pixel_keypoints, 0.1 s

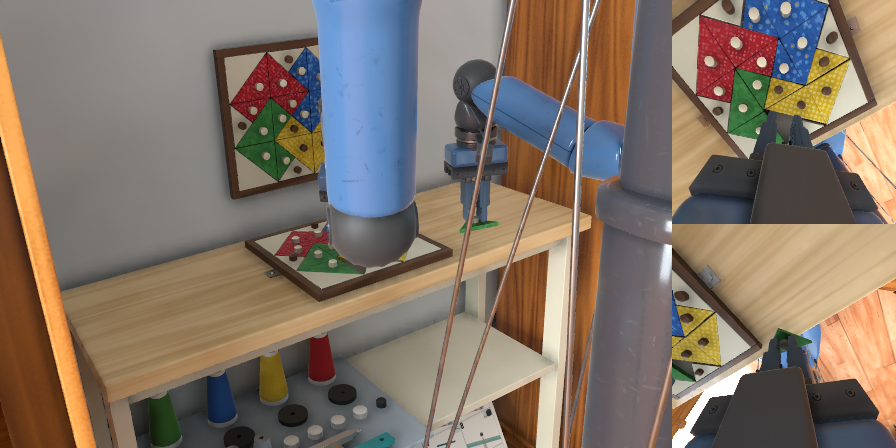R 240 -19 1164, 6 93 37, 99 -11 11, 13. L 32 12 1120, 9 82 57, 99 1 -17, 22. Base. Camera 490, -6 -93 -37

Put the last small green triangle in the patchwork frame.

R610385484604486489615487482 L485424463517511475468511476 B500500500
